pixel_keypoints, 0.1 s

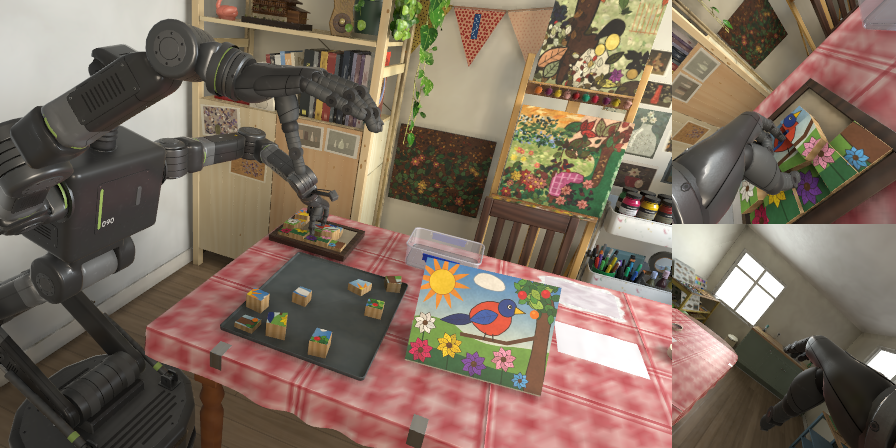R -1 -102 593, 51 84 19, 83 -43 -36, 96, tips 15 -12 123, 21 106 124, 4 106 125, -13 107 122, -28 104 102. L -62 13 1549, -12 89 43, -48 32 -82, 33, tips 15 -14 124, 15 -80 126, 7 -44 66, -10 -41 59, -22 -41 54. Base. Camera 702, 12 -90 -41

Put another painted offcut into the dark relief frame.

R449254500t500500500i500500500m500500500r500500500l500500500 L485452499477506495486498501t500500500i500499500m500500506r500502503l500502503 B500500500
